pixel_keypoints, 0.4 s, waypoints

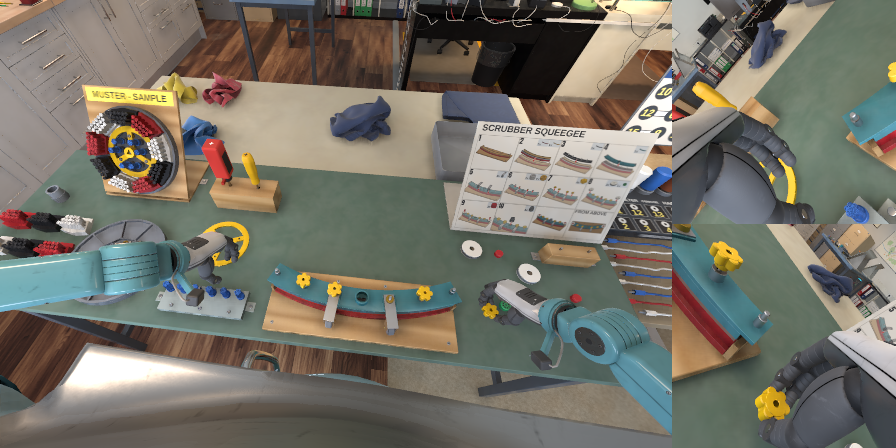R 356 195 630, -1 55 84, -33 -79 52, 20, tips 15 29 124, 25 65 126, 7 61 124. L -246 96 610, 0 58 82, -31 78 -55, 39, tips 15 -20 125, 24 -74 125, 6 -73 125. Base. Camera 682, 0 -58 -82

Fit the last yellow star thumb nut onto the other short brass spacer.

R666572397640614420632598408t504518495i498488496m499496498 L366520500382579503394549497t500500500i500499501m500500500 B500500500
